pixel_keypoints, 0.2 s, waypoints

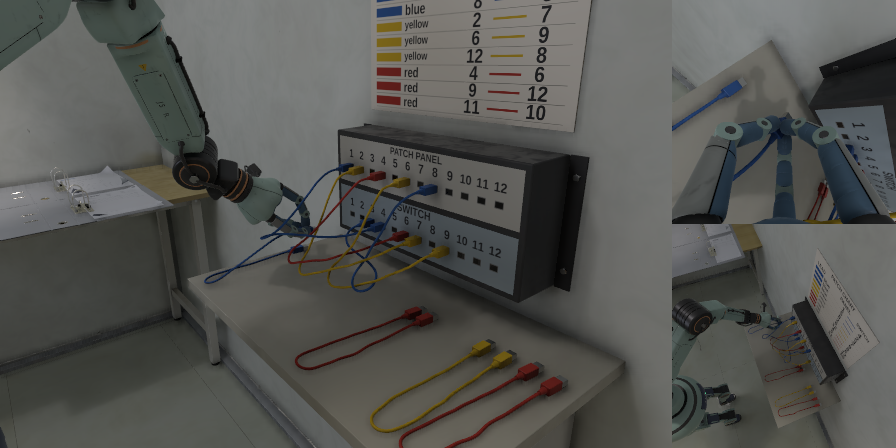R -67 1 981, 69 43 59, 71 -21 -67, 6, tips 0 -14 146, 3 1 145, -13 8 146. Base. Camera 414, -3 -94 -34

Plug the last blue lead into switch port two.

R428456457473493463480489467t499507497i498499499m506493496 B500500500
